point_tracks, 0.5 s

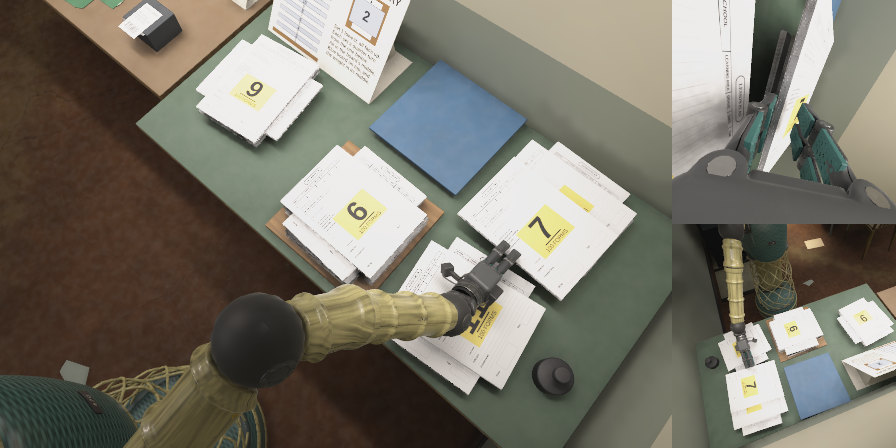R 381 75 1083, 67 -46 58, 24 -60 -76, 31. Base. Camera 1160, -7 -35 -93
0: (475.7, 284.1, 1.014)
1: (496.6, 262.1, 1.103)
2: (507.9, 249.9, 1.064)
base: (0.000, 0.000, 0.000)

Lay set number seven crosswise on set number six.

0: (482.7, 276.0, 1.034)
1: (502.9, 254.9, 1.122)
2: (514.1, 242.7, 1.084)
